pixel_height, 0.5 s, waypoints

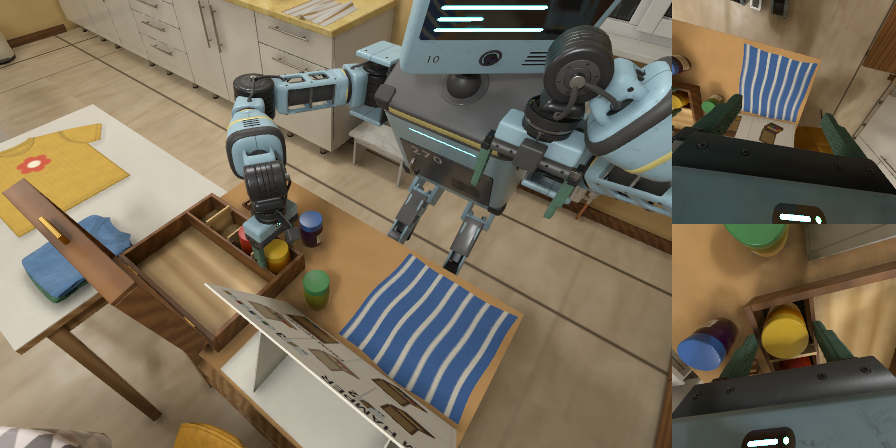R -126 676 523, -1 100 0, -62 0 -78, 78. L 290 411 438, 0 100 0, 79 0 -62, 110. Base. Camera 757, 1 75 67, 100 -2 0

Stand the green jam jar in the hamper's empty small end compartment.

R278243113500500500506 L512191346 B500500500
